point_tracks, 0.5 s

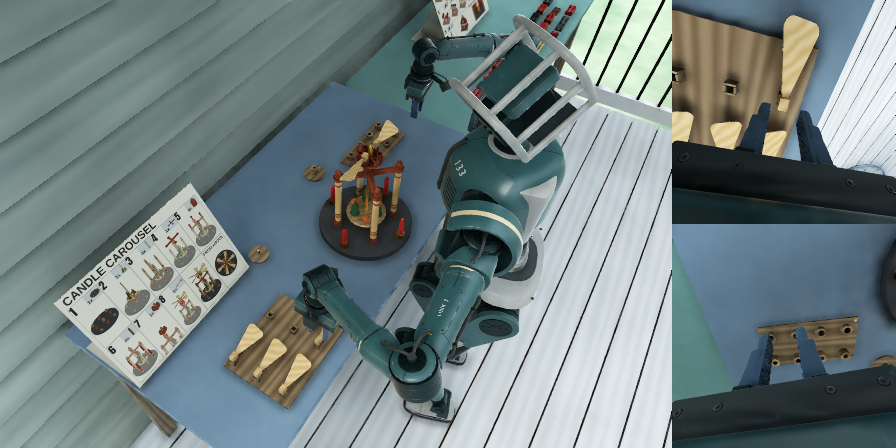R 252 -354 1646, 0 62 78, -45 70 -55, 28. L -41 261 1286, -3 66 75, 84 42 -34, 32. Base. Camera 1249, 0 -62 -78
0: (420.3, 77.4, 1.552)
1: (418.3, 105.2, 1.659)
2: (412.7, 114.1, 1.633)
10: (318.4, 303.2, 1.196)
11: (327.0, 335.2, 1.277)
12: (309.4, 324.8, 1.295)
base: (0.000, 0.000, 0.000)

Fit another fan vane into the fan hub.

0: (420.3, 77.4, 1.552)
1: (418.3, 105.2, 1.660)
2: (412.6, 114.1, 1.633)
10: (318.2, 310.7, 1.221)
11: (325.6, 341.1, 1.304)
12: (310.4, 331.9, 1.319)
